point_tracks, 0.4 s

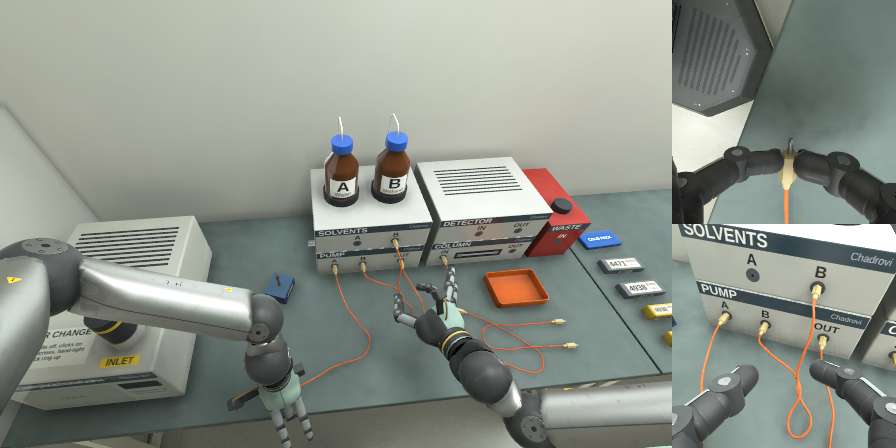R 167 156 709, -30 -37 88, 91 -38 15, 37, tips 0 -28 145, 23 102 129, 0 26 146, -23 103 129. L -113 377 698, 0 66 75, -41 -68 60, 5, tips 0 15 129, 23 -90 140, 0 -8 131, -23 -90 139. Base. Camera 798, 0 -66 -75
0: (442.0, 328.7, 0.603)
1: (398.7, 298.2, 0.705)
2: (421.0, 287.8, 0.713)
3: (0.000, -0.028, 0.145)
4: (0.023, 0.102, 0.129)
5: (0.000, 0.026, 0.146)
6: (-0.023, 0.103, 0.129)
10: (276.2, 378.6, 0.608)
11: (281.9, 389.2, 0.706)
12: (285.5, 400.8, 0.690)
13: (0.000, 0.015, 0.129)
14: (0.023, -0.090, 0.140)
15: (0.000, -0.008, 0.131)
16: (-0.023, -0.090, 0.139)
base: (0.000, 0.000, 0.000)

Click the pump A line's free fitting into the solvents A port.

0: (441.9, 328.7, 0.603)
1: (398.8, 298.2, 0.705)
2: (420.9, 287.8, 0.713)
4: (0.023, 0.103, 0.130)
10: (275.7, 377.8, 0.604)
11: (281.7, 389.8, 0.700)
12: (284.6, 399.0, 0.688)
13: (0.000, 0.010, 0.126)
14: (0.023, -0.090, 0.139)
15: (0.000, 0.001, 0.126)
16: (-0.023, -0.081, 0.143)
